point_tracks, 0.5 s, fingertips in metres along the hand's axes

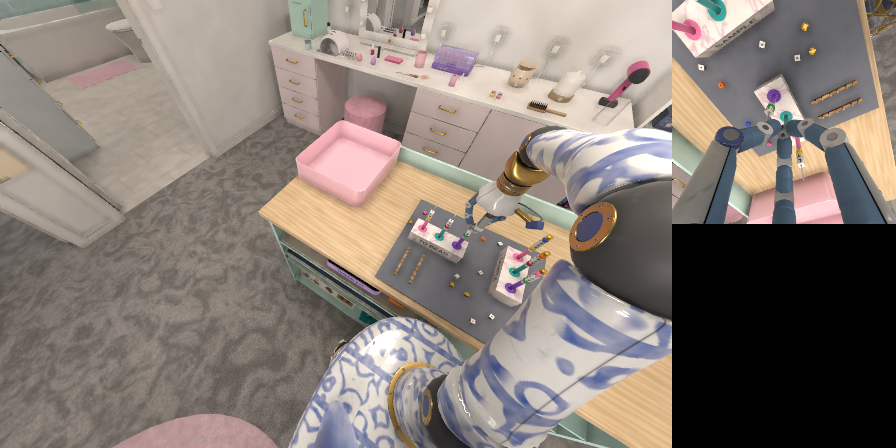R 383 1 616, 1 55 83, -100 -4 4, 9, tips 0 -13 147, 9 5 146, -12 8 147. Base. Camera 716, 0 -56 -83
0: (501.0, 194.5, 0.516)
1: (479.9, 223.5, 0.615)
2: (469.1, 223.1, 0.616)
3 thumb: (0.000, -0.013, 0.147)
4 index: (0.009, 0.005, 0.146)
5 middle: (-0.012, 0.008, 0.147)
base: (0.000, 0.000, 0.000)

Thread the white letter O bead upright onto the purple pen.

0: (509.4, 188.9, 0.519)
1: (485.3, 218.7, 0.618)
2: (477.9, 218.4, 0.619)
3 thumb: (0.000, -0.009, 0.144)
4 index: (0.007, 0.004, 0.144)
5 middle: (-0.007, 0.003, 0.144)
